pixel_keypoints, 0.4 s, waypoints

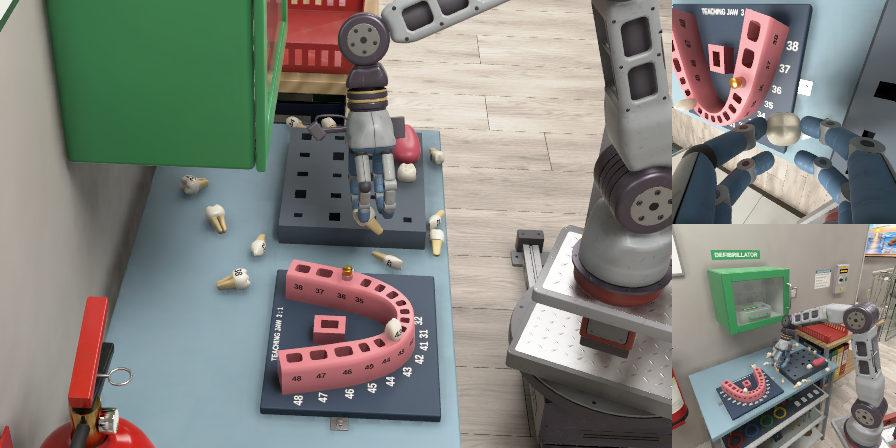R 56 -23 1674, 6 98 21, -14 -20 97, 28, tips 18 -22 147, 18 23 147, -18 18 145, -18 -18 145. Base. Camera 1100, 3 -80 -60

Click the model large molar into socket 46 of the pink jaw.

R525409447538535456519530442t500504499i500493498m500500500r500500500
